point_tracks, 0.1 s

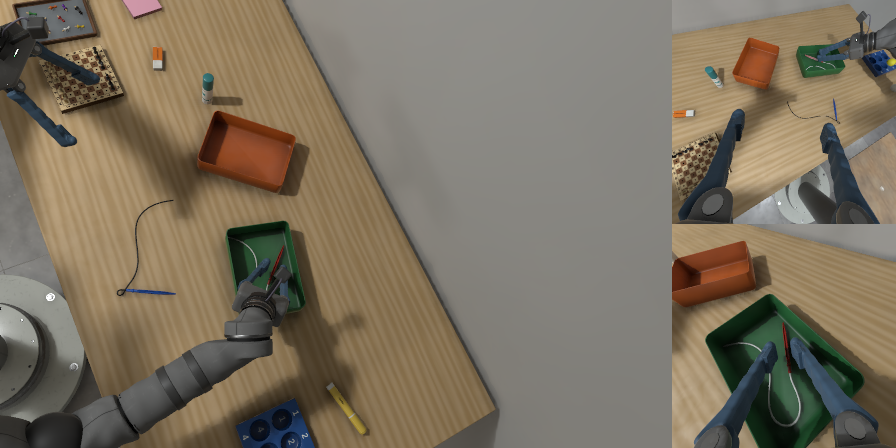R -136 100 1183, 7 -40 91, 92 38 10, 22. L -457 -205 966, 43 42 80, -12 90 -41, 119. Camera 1186, 24 -33 -91
0: (261.6, 298.3, 1.074)
1: (263.1, 265.4, 1.181)
2: (281.1, 272.7, 1.185)
10: (16.4, 63.4, 0.871)
11: (64.8, 140.4, 0.938)
12: (89.1, 76.5, 0.995)

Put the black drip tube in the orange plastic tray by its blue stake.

0: (256.5, 307.8, 1.026)
1: (259.5, 272.9, 1.134)
2: (278.0, 280.9, 1.138)
10: (33.6, 95.9, 0.890)
11: (82.9, 160.5, 0.966)
12: (99.3, 110.6, 1.009)
